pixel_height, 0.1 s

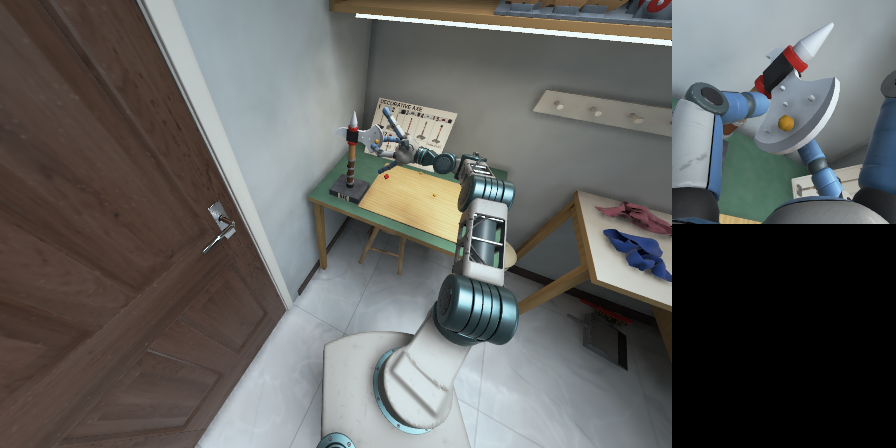R 171 470 808, -77 9 64, 64 0 77, 45, tips 0 -32 158, 124 0 138, 0 32 157, -124 0 138. Base. Camera 773, 0 77 64, 100 0 0

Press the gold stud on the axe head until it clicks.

R377142303500500500501t500500500i500500500m500500500r500500500 B500500500
